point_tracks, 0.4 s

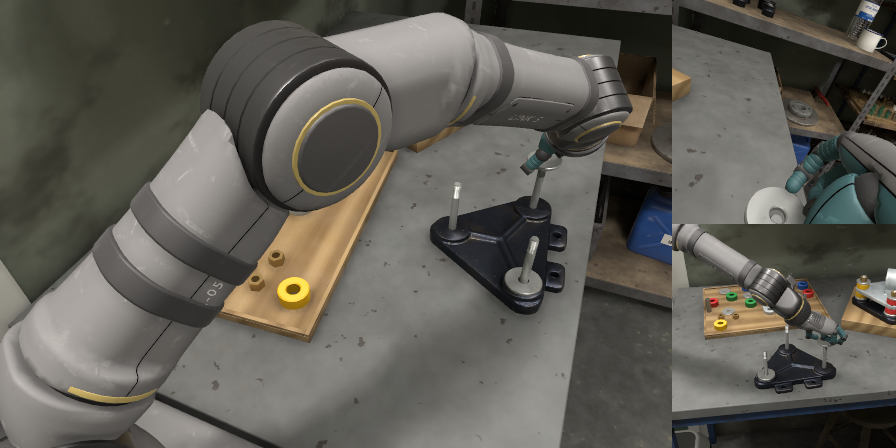R 272 -83 689, -18 46 87, 81 -43 40, 24, tips 13 14 91, 14 64 92, 5 38 54. Base. Camera 516, -6 -74 -67
0: (599.2, 98.8, 0.585)
1: (531.4, 166.0, 0.680)
2: (553.3, 153.2, 0.698)
3: (0.013, 0.014, 0.091)
4: (0.014, 0.064, 0.092)
5: (0.005, 0.038, 0.054)
base: (0.000, 0.000, 0.000)

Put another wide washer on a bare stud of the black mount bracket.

0: (596.9, 106.8, 0.591)
1: (533.8, 170.0, 0.690)
2: (548.2, 161.5, 0.702)
3: (0.013, 0.017, 0.090)
4: (0.014, 0.059, 0.091)
